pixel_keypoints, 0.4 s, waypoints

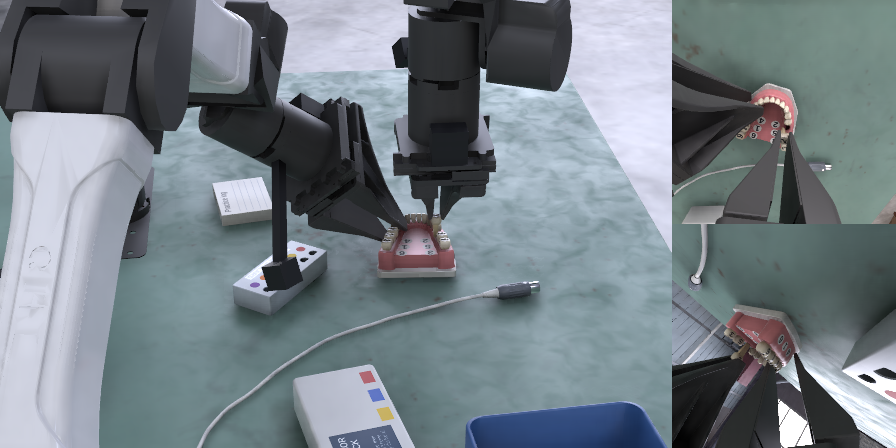R 48 3 977, 74 35 57, -67 46 59, 21. L 89 -16 950, 3 88 48, 100 -4 0, 8. Camera 1359, -3 -88 -48

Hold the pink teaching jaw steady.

R451431500564490501537517499 L600280502611468502589471501
